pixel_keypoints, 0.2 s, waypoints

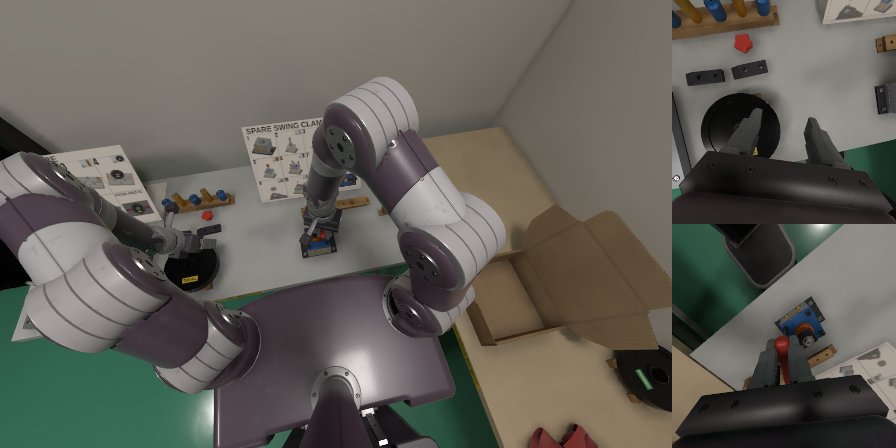R -35 26 757, 0 45 89, -97 -22 11, 17. L -419 56 789, 6 9 99, 99 14 -7, 60. Base. Camera 899, 0 -46 -89

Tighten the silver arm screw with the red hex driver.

R485475475490508479484505477 L339524500 B500500500
